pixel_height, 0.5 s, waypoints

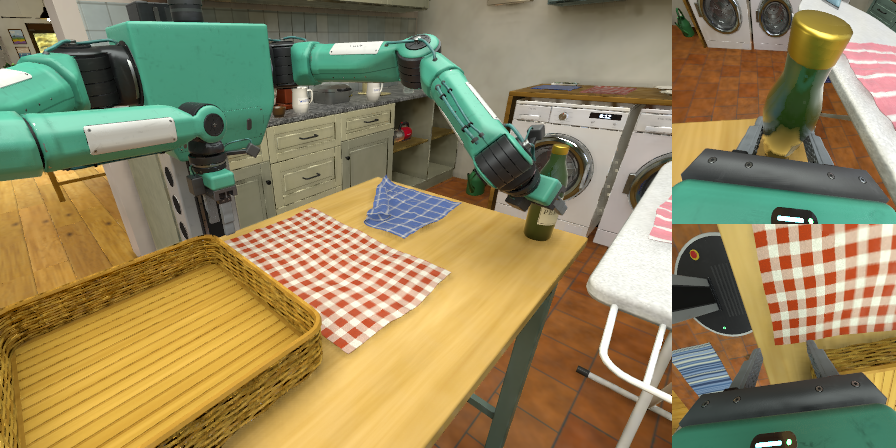R -255 320 642, 0 100 0, 67 0 -75, 65. L 433 302 654, 72 57 40, 48 0 -88, 55. Base. Camera 380, -1 46 89, 100 3 0

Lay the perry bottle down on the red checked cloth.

R220222059 L544192102496500506490 B500500500
